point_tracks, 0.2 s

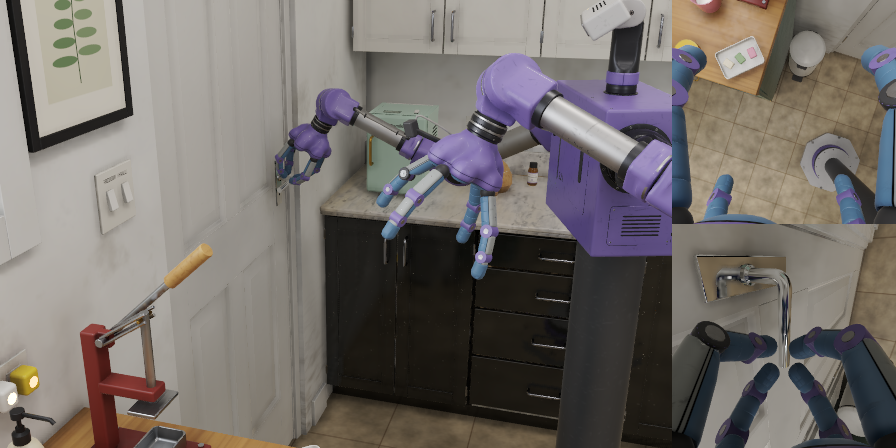R -137 -144 2339, -49 75 45, 35 64 -68, 25, tips 0 -24 174, 21 0 172, 0 21 172, -21 0 172. L 156 14 1287, -43 85 30, -64 -52 56, 195, tips 0 110 179, 110 0 179, 0 -110 179, -110 0 179. Camera 1716, -1 -94 -34
0: (308.3, 143.6, 2.285)
1: (287.1, 170.8, 2.354)
2: (291.7, 179.7, 2.324)
3: (0.000, -0.024, 0.174)
4: (0.021, 0.000, 0.172)
5: (0.000, 0.021, 0.172)
6: (-0.021, 0.000, 0.172)
10: (463.3, 168.0, 1.251)
11: (384.8, 198.5, 1.348)
12: (477.2, 267.2, 1.227)
13: (0.000, 0.110, 0.179)
14: (0.110, 0.000, 0.179)
15: (0.000, -0.110, 0.179)
16: (-0.110, 0.000, 0.179)

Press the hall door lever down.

0: (304.4, 150.2, 2.291)
1: (281.9, 174.3, 2.369)
2: (288.9, 188.4, 2.321)
3: (0.000, -0.035, 0.179)
4: (0.035, 0.000, 0.179)
5: (0.000, 0.035, 0.179)
6: (-0.035, 0.000, 0.179)
10: (463.2, 167.9, 1.251)
11: (384.7, 198.3, 1.348)
12: (477.0, 267.1, 1.227)
